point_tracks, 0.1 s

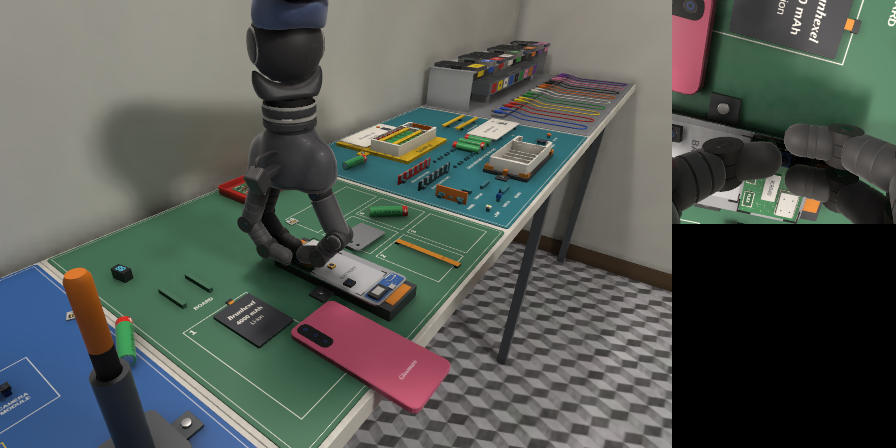R -51 45 575, 0 87 49, -89 -22 40, 1, tips 0 -13 159, 15 10 159, -15 12 161. Base. Camera 349, 1 -87 -49
0: (291.7, 172.7, 0.516)
1: (303.0, 259.2, 0.571)
2: (289.2, 255.0, 0.579)
3: (0.000, -0.013, 0.159)
4: (0.015, 0.010, 0.159)
5: (-0.015, 0.012, 0.161)
base: (0.000, 0.000, 0.000)

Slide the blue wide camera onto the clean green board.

0: (291.8, 173.7, 0.518)
1: (302.6, 259.7, 0.572)
2: (289.8, 255.8, 0.580)
3: (0.000, -0.012, 0.158)
5: (-0.015, 0.008, 0.159)
